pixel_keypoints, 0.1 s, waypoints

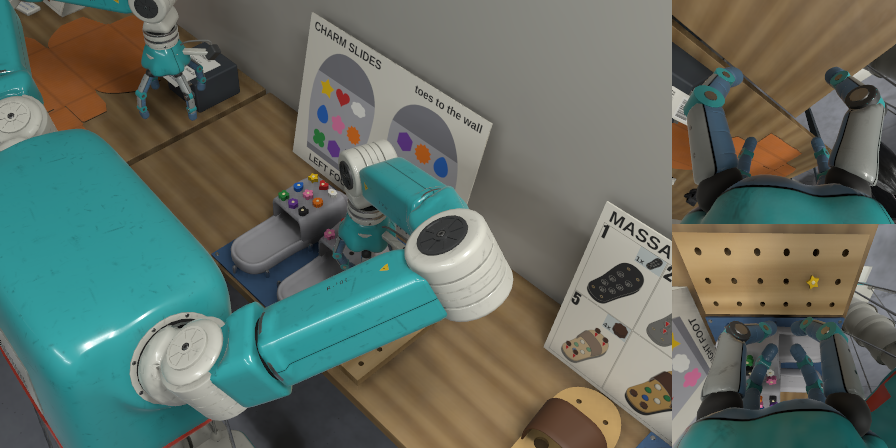R 47 69 1258, 1 69 73, -100 -3 4, 26, tips 0 -20 123, 20 0 123, 0 19 123, -20 0 123. L -303 -233 1485, 0 69 73, 67 54 -51, 109, tips 0 61 123, 61 0 123, 0 -61 123, -61 0 123. Base. Camera 1075, -1 -69 -73

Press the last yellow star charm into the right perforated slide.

R531554491542629491516629491i500500500m500500500r501500499 L327231500356335501320289499t500501500i500500500m500500500r500500500 B500500499
